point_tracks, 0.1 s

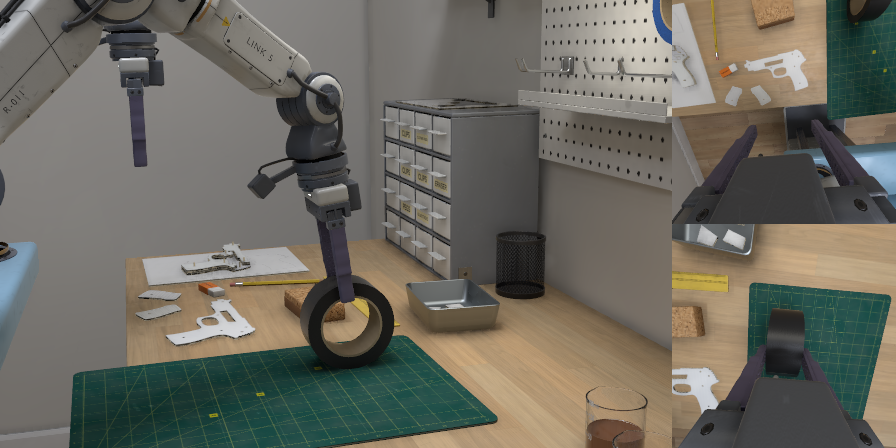R 6 81 1120, 15 96 23, 26 19 -95, 48. L -284 -101 1254, 2 98 20, 23 19 -95, 80. Camera 409, -2 -98 -20
0: (324.9, 196.0, 1.092)
1: (332.6, 279.1, 1.152)
2: (346.5, 292.6, 1.088)
10: (132.9, 69.6, 1.230)
11: (139.4, 157.6, 1.206)
12: (138.2, 149.9, 1.302)

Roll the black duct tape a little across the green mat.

0: (338.1, 196.8, 1.097)
1: (339.3, 280.9, 1.154)
2: (351.6, 294.3, 1.091)
